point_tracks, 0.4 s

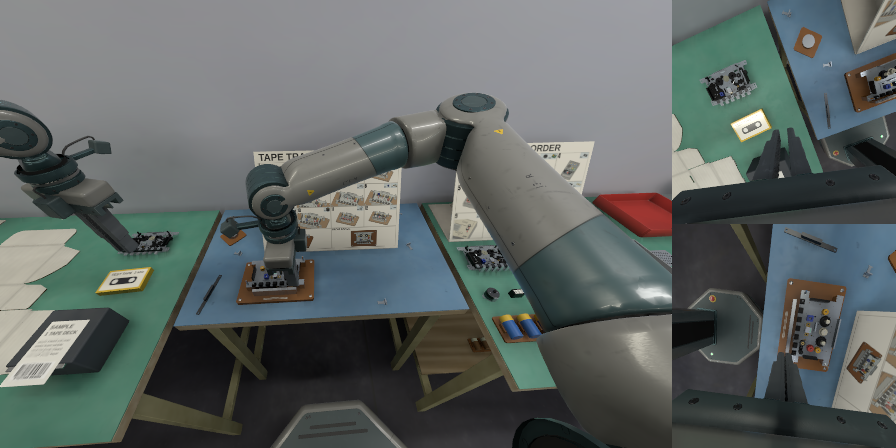R -103 134 540, 1 72 70, -5 -69 72, 1. L -475 48 505, 0 71 70, 99 12 -12, 14. Base. Camera 559, 0 -71 -70
0: (283.9, 246.6, 0.456)
1: (291.8, 282.6, 0.532)
2: (292.5, 275.0, 0.547)
10: (82.4, 202.7, 0.421)
11: (130.7, 245.1, 0.503)
12: (117.6, 243.1, 0.507)
base: (0.000, 0.000, 0.000)

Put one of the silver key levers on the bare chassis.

0: (277.9, 249.5, 0.472)
1: (286.1, 283.5, 0.549)
2: (286.9, 276.4, 0.563)
10: (82.5, 202.5, 0.420)
11: (130.9, 245.0, 0.502)
12: (117.8, 243.0, 0.506)
